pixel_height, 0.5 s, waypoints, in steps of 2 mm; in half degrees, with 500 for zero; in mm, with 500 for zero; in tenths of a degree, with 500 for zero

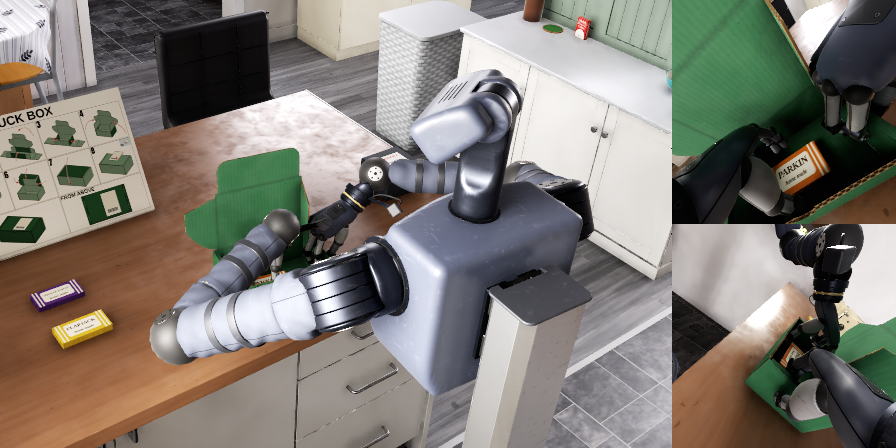R 38 1140 1495, -14 99 -6, -81 -15 -57, 6, tips 16 41 123, 23 62 125, 6 61 123, -10 43 56, -22 42 51. L -83 1144 1445, 0 100 0, 45 0 -89, 73, tips 15 -3 125, 24 -91 125, 6 -90 125, -9 -40 66, -21 -39 59. Base. Camera 2129, 3 57 82, 100 -6 0

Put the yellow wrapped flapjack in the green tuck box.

R322261494499500499494t500511496i499494498m500498499r500500500l501500500 L242251532500500500503t500502500i500498500m500498500r500500499l500500500 B500500500
